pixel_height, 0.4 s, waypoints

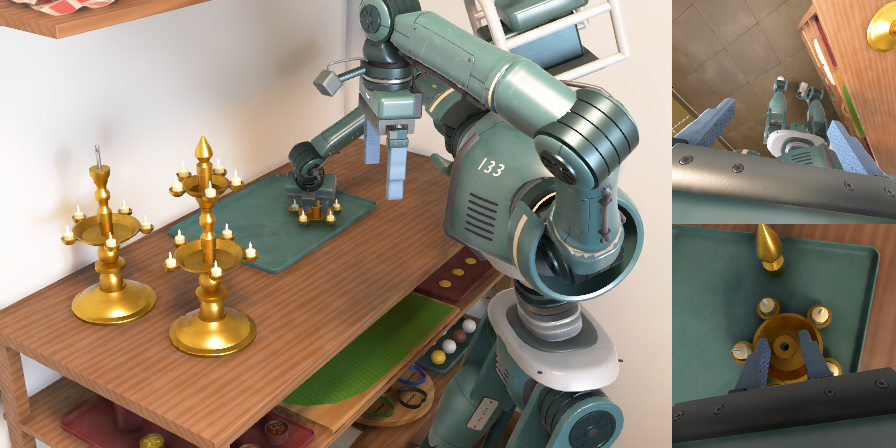R -32 886 1856, 9 82 57, 99 0 -16, 35. L 71 453 1062, 0 100 0, -20 0 98, 110. Base. Camera 921, 1 45 89, 100 -2 0

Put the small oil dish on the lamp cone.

R314206034500500500477 L382171468
